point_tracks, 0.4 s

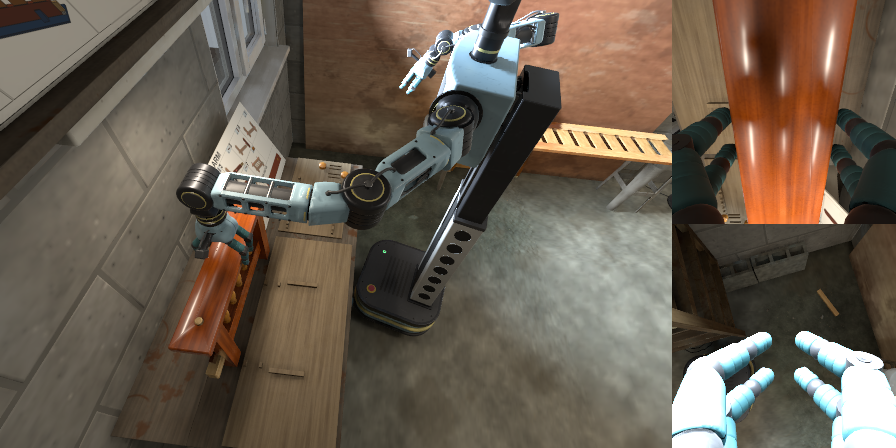R 303 -588 1369, -46 39 80, 37 -73 58, 19, tips 18 -18 131, 19 18 131, -19 17 131, -19 -17 131. L -263 65 769, -5 61 79, -99 -12 3, 85, tips 18 51 131, 19 -51 131, -19 -51 131, -19 51 131. Base. Camera 1742, 5 -60 -80
0: (425.1, 63.2, 1.273)
1: (404.8, 87.6, 1.357)
2: (407.0, 83.2, 1.380)
3: (0.018, -0.018, 0.131)
4: (0.019, 0.018, 0.131)
5: (-0.019, 0.017, 0.131)
6: (-0.019, -0.017, 0.131)
10: (213.2, 219.5, 0.674)
11: (204.1, 247.4, 0.771)
12: (247.2, 252.9, 0.768)
13: (0.018, 0.051, 0.131)
14: (0.019, -0.051, 0.131)
15: (-0.019, -0.051, 0.131)
16: (-0.019, 0.051, 0.131)
base: (0.000, 0.000, 0.000)

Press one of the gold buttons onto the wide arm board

0: (425.1, 63.1, 1.274)
1: (404.8, 87.6, 1.358)
2: (407.0, 83.2, 1.380)
3: (0.018, -0.018, 0.132)
6: (-0.019, -0.018, 0.131)
10: (213.2, 219.3, 0.673)
11: (201.5, 247.0, 0.770)
12: (249.8, 253.2, 0.767)
13: (0.018, 0.057, 0.131)
14: (0.019, -0.057, 0.131)
15: (-0.019, -0.057, 0.131)
16: (-0.019, 0.058, 0.131)
